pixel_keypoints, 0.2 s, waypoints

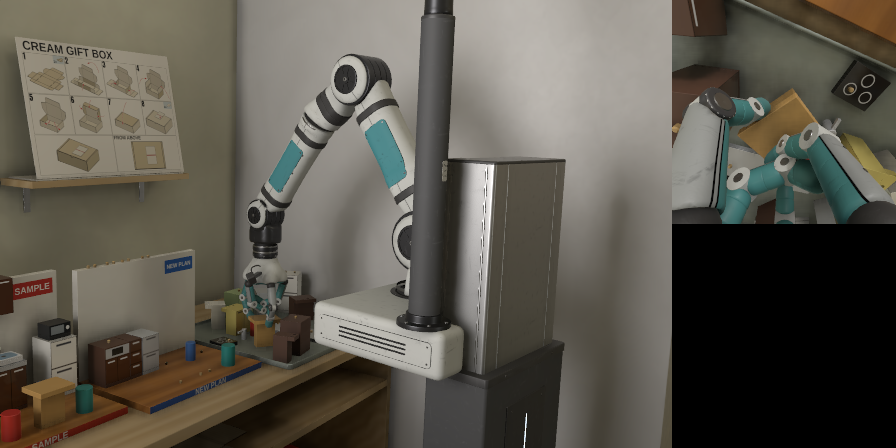R -171 225 1669, -3 99 14, -39 -14 91, 56, tips 0 -34 146, -13 4 121, 21 30 148, -20 30 148, 20 7 93. Base. Camera 534, 3 -99 -14

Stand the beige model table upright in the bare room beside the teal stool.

R429558499432636503425627495t500510496i498501497m497492497r502492497l500500501 B500500500
